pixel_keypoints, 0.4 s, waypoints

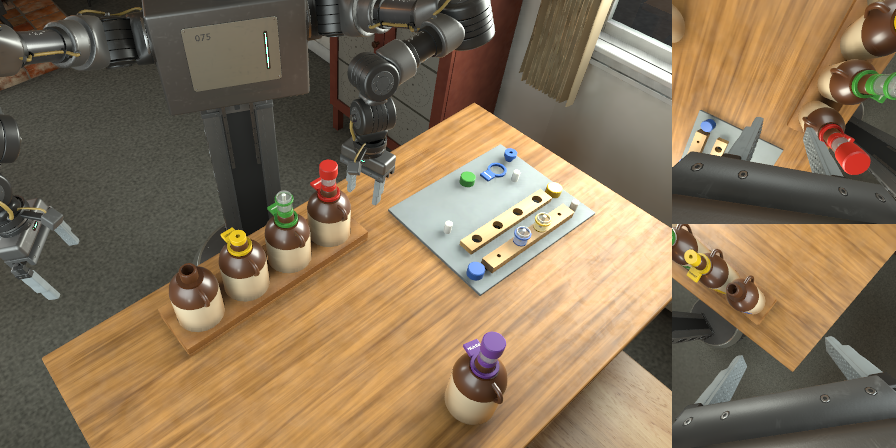R -493 74 1047, 25 63 74, 1 76 -65, 110. L 62 -71 1301, -5 70 71, -80 -46 39, 57. Base. Camera 1234, 0 -65 -76

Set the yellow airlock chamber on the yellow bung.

R183498500237518500215605500 L597387542573441534603458539 B500500500
